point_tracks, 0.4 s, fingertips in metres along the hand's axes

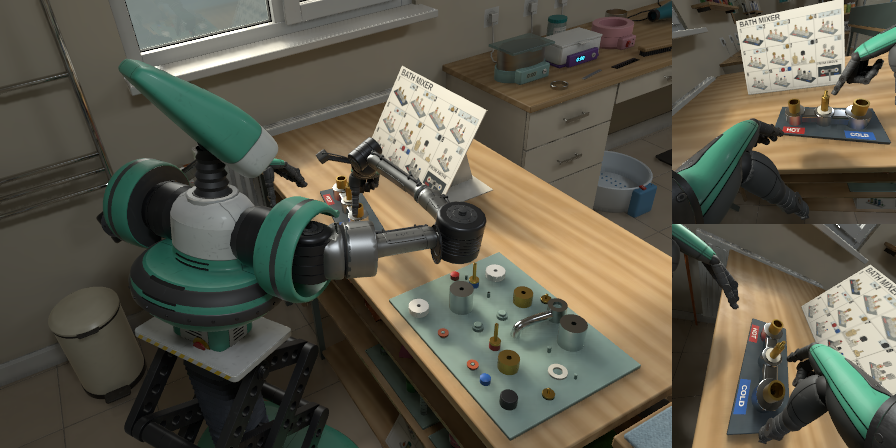R 56 -65 1517, -4 82 58, 10 -57 81, 72, tips 16 -13 123, 15 106 124, 6 44 74, -10 40 66, -22 39 59. L -136 -88 1615, 44 86 26, -69 51 -51, 96, tips 15 12 123, 21 -106 124, 4 -106 125, -13 -107 122, -28 -104 102. Base. Camera 927, -10 -81 -58
0: (358.7, 159.2, 1.448)
1: (354.7, 208.3, 1.480)
2: (357.1, 189.7, 1.555)
3 thumb: (0.016, -0.013, 0.123)
4 index: (0.015, 0.106, 0.124)
5 middle: (0.006, 0.044, 0.074)
6 ring: (-0.010, 0.040, 0.066)
7 little: (-0.022, 0.039, 0.059)
10: (267.2, 154.6, 1.583)
11: (272.1, 202.2, 1.585)
12: (302.0, 182.3, 1.645)
13 thumb: (0.015, 0.012, 0.123)
14 index: (0.021, -0.106, 0.124)
15 middle: (0.004, -0.106, 0.125)
16 ring: (-0.013, -0.107, 0.122)
17 little: (-0.028, -0.104, 0.102)
base: (0.000, 0.000, 0.000)

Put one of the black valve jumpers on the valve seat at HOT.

0: (372.9, 155.4, 1.408)
1: (368.5, 203.3, 1.450)
2: (371.1, 189.5, 1.505)
3 thumb: (0.015, 0.004, 0.124)
4 index: (0.015, 0.089, 0.125)
6 ring: (-0.010, 0.040, 0.065)
7 little: (-0.021, 0.039, 0.059)
10: (267.2, 154.6, 1.583)
11: (272.1, 202.2, 1.585)
12: (302.0, 182.3, 1.644)
